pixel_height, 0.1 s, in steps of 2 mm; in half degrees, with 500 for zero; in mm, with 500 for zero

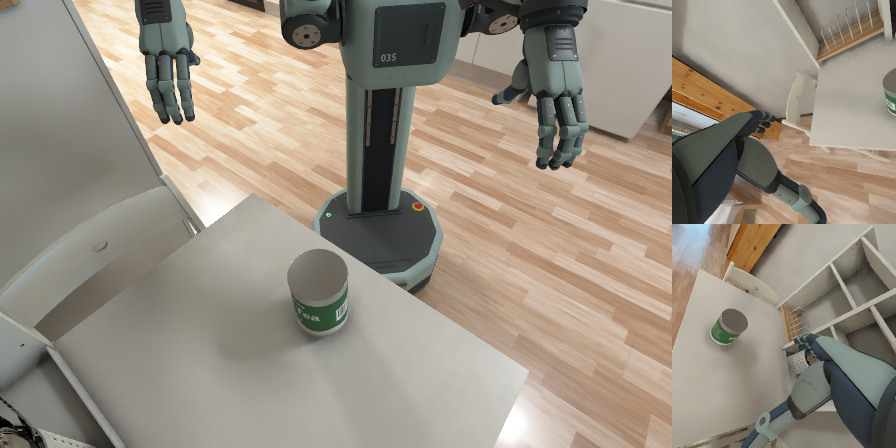R -199 257 448, 0 100 0, 16 0 -99, 81, tips 13 -31 89, 18 110 90, 3 111 91, -11 111 88. L 214 279 374, -7 100 -3, -11 2 99, 81, tips 13 27 93, 18 -107 92, 3 -108 92, -11 -107 91. Camera 1372, -2 77 64, 100 3 0

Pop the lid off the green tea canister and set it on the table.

R213115548500487500500t500500500i500500499m500500500r500500500 L487159528496495518500t500496502i500504502m500502501r500500501
